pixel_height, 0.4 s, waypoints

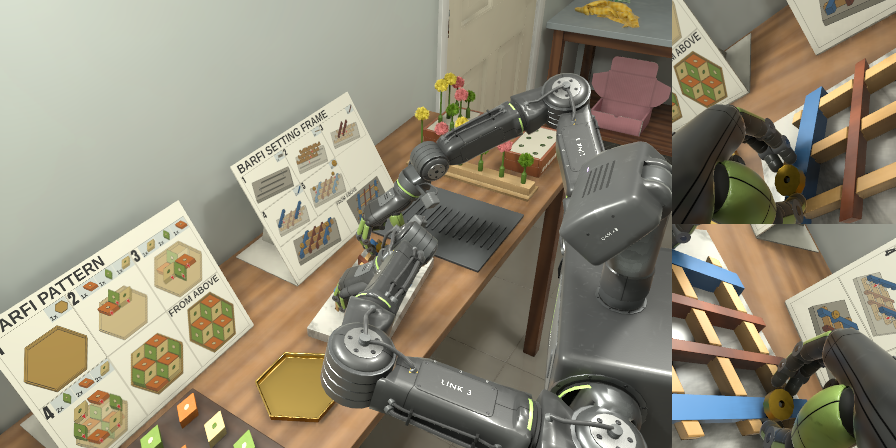R 46 864 1088, 1 100 1, -100 1 -9, 31, tips 15 25 123, 24 70 125, 7 71 125, -10 40 65, -21 39 59. L -4 866 893, 0 100 -1, 93 0 -36, 27, tips 15 -28 123, 23 -70 125, 6 -70 124, -10 -40 65, -22 -39 59. Base. Camera 932, -4 59 81, 100 7 0

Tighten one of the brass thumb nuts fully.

R382245067500432500504t500497501i500502501m500502501r500499500l500500501 L363308067500421501510t499508502i500498500m500498501r501500501l500500501 B500500500
